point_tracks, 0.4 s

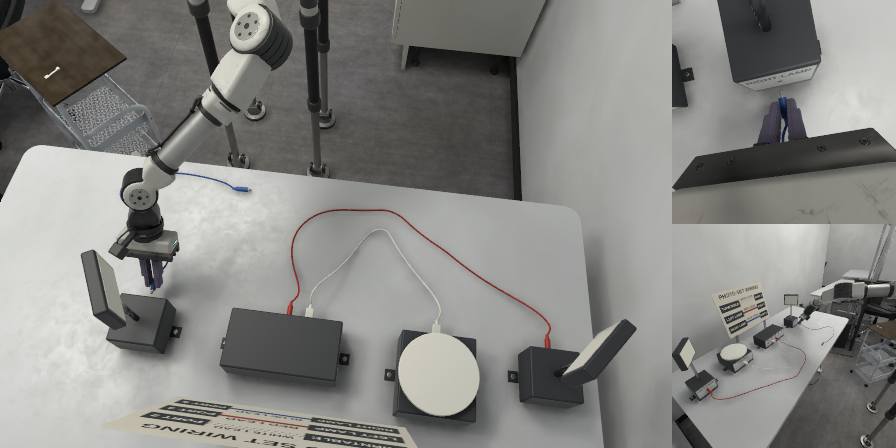R -391 121 1095, -8 84 53, -99 -12 4, 10. Base. Camera 1089, 1 -45 -89
0: (145.9, 233.0, 1.031)
1: (159.7, 280.3, 1.095)
2: (145.8, 278.6, 1.096)
base: (0.000, 0.000, 0.000)

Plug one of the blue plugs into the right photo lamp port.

0: (142.9, 241.6, 1.026)
1: (154.5, 288.5, 1.090)
2: (145.2, 287.4, 1.090)
